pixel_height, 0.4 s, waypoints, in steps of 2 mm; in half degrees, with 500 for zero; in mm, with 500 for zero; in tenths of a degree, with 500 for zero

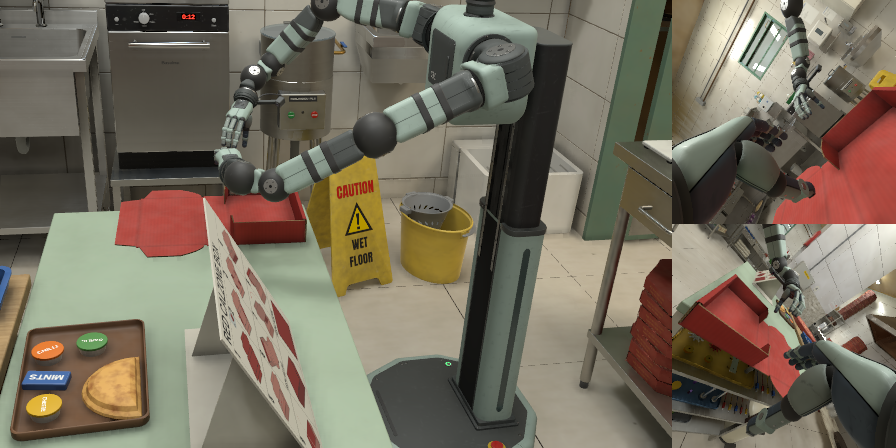R -217 711 1898, -9 95 -31, -21 -32 -93, 81, tips 12 -11 103, 18 89 104, 3 89 105, -10 91 102. L -207 692 1639, -19 77 61, 25 64 -73, 64, tips 12 -1 105, 18 -77 105, 3 -78 105, -11 -78 102. Base. Camera 1674, 2 44 90, 100 -5 0

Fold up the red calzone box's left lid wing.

R236145480501501499500t500500501i500500500m500500500r500500500 L227176489500500500499t500499500i500500500m500500500r500500500 B566498566
